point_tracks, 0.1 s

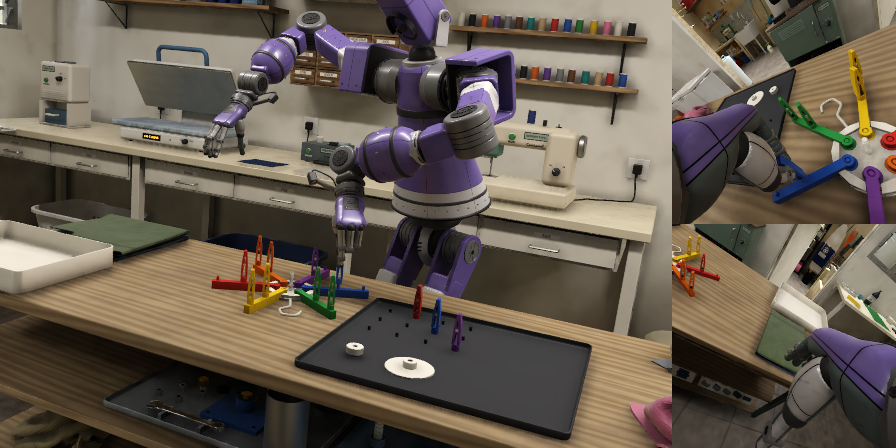R -303 -202 2006, -9 97 22, -56 13 -82, 96, tips 15 -12 123, 21 106 124, 4 106 125, -13 107 122. L 11 76 1529, -8 98 18, -12 -19 97, 0, tips 15 -37 124, 16 -57 126, 7 -45 63, -10 -38 59. Base. Camera 489, 9 -97 -22
0: (229.9, 108.5, 1.980)
1: (241.1, 150.4, 2.054)
2: (213.1, 152.5, 1.959)
3: (0.015, -0.012, 0.123)
4: (0.021, 0.106, 0.124)
5: (0.004, 0.106, 0.125)
6: (-0.013, 0.107, 0.122)
10: (344.9, 203.4, 1.507)
11: (339.4, 257.4, 1.538)
12: (340.7, 259.6, 1.519)
13: (0.015, -0.037, 0.124)
14: (0.016, -0.057, 0.126)
15: (0.007, -0.045, 0.063)
16: (-0.010, -0.038, 0.059)
base: (0.000, 0.000, 0.000)

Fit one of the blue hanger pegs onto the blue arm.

0: (230.1, 108.5, 1.980)
1: (241.2, 150.4, 2.054)
2: (213.2, 152.4, 1.959)
10: (344.7, 205.2, 1.509)
11: (339.2, 259.0, 1.540)
12: (340.4, 261.3, 1.521)
13: (0.019, -0.068, 0.109)
14: (0.022, -0.027, 0.109)
16: (-0.010, -0.039, 0.058)
